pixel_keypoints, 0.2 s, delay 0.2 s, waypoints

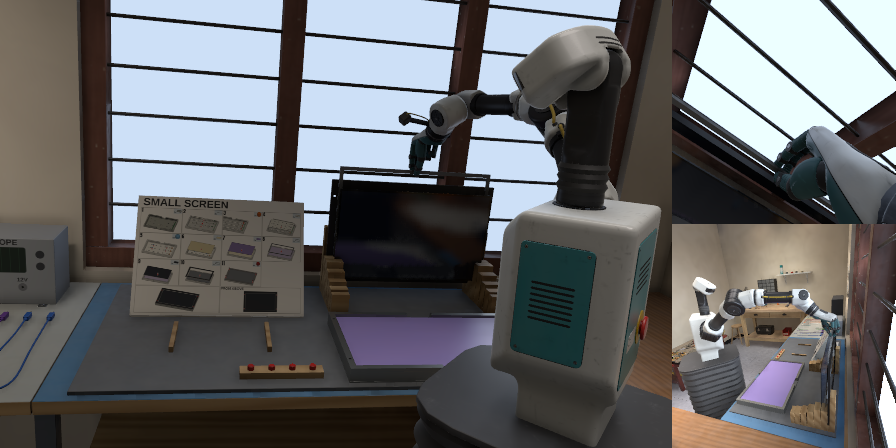R 222 -147 1610, -12 89 44, -15 -45 88, 0, tips 15 40 124, 24 54 126, 6 55 125, -9 40 62, -21 39 55. Base. Camera 1433, 8 -96 -25

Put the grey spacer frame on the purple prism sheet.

R587354499581419497578413501t502514495i498492497m499494497r499500496l500501497 B500500500
